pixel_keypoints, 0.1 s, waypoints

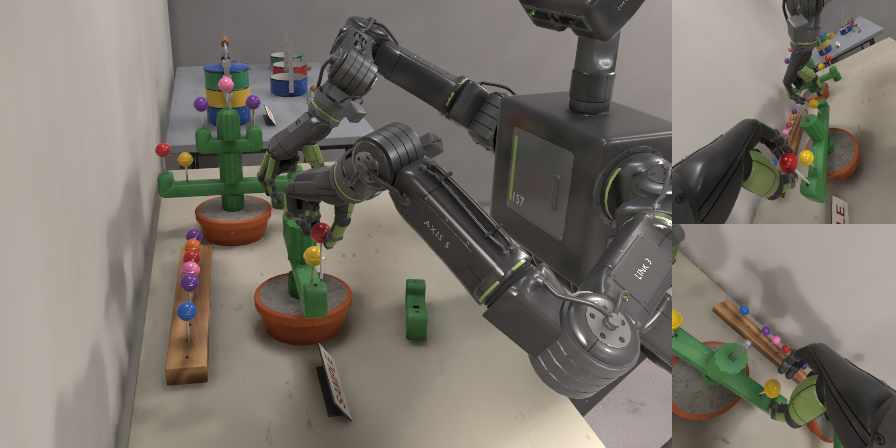R -70 -52 1220, 1 87 49, -98 11 -16, 43, tips 15 18 124, 24 76 125, 6 76 125, -9 40 66, -22 39 59. L -23 11 1010, -14 77 62, 64 55 -54, 22, tips 16 -27 124, 24 -65 126, 6 -63 125, -10 -41 61, -22 -41 55. Base. Camera 640, 0 -92 -40

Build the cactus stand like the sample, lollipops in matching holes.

R456355500478451500439456500t500500499i500500500m500500500r500501499l500500500 L488414499484527504472510496t501494499i499504499m500502500r500500500l500500500 B499500500
